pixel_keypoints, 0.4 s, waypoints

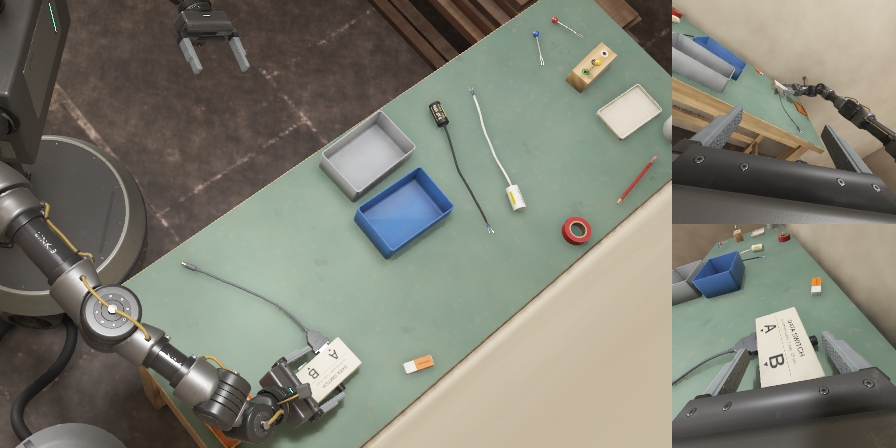R -28 293 1668, 61 -26 75, 60 77 -23, 100. L -238 -327 1775, 41 88 -23, -72 16 -67, 110. Camera 1680, 15 -39 -91

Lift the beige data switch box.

R444761501473699498496746504 L363191500
